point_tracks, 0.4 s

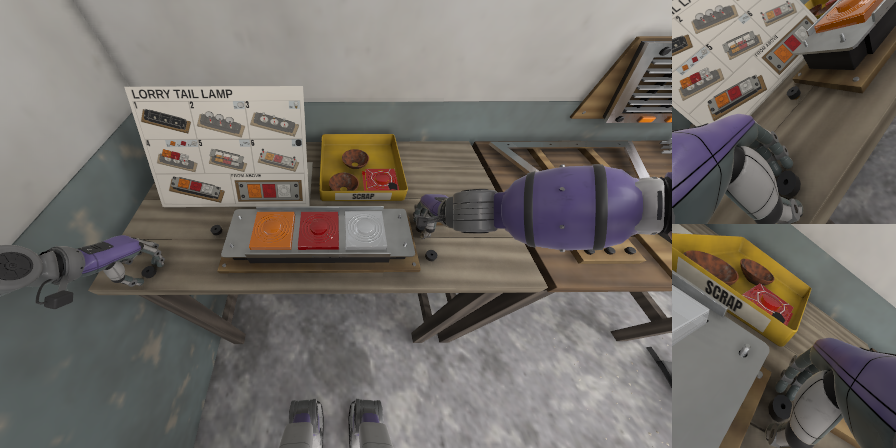R 227 6 633, 0 58 81, 3 -81 58, 36, tips 15 21 124, 24 73 125, 6 72 125, -10 40 66. L -440 110 559, 0 58 81, -37 76 -54, 36, tips 15 -21 125, 24 -72 125, 6 -73 125, -10 -40 66. Base. Head 0 54. Camera 515, 0 -58 -81
0: (436.5, 194.7, 0.536)
1: (422.7, 234.3, 0.617)
2: (418.8, 217.0, 0.649)
3: (0.015, 0.021, 0.124)
4: (0.024, 0.073, 0.125)
5: (0.006, 0.072, 0.125)
6: (-0.010, 0.040, 0.066)
10: (106.5, 243.7, 0.462)
11: (136.6, 280.6, 0.544)
12: (155.8, 259.8, 0.574)
13: (0.015, -0.021, 0.125)
14: (0.024, -0.072, 0.125)
15: (0.006, -0.073, 0.125)
16: (-0.010, -0.040, 0.066)
base: (0.000, 0.000, 0.000)
head: (-0.001, 0.948)

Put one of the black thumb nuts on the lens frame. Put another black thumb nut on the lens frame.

0: (436.5, 194.6, 0.536)
1: (422.1, 231.5, 0.622)
2: (419.4, 219.4, 0.644)
3: (0.015, 0.031, 0.123)
4: (0.024, 0.064, 0.125)
5: (0.006, 0.065, 0.125)
10: (106.5, 243.6, 0.462)
11: (139.7, 277.3, 0.549)
12: (153.0, 262.8, 0.570)
13: (0.015, -0.030, 0.125)
14: (0.024, -0.063, 0.125)
15: (0.006, -0.063, 0.125)
head: (-0.001, 0.946)
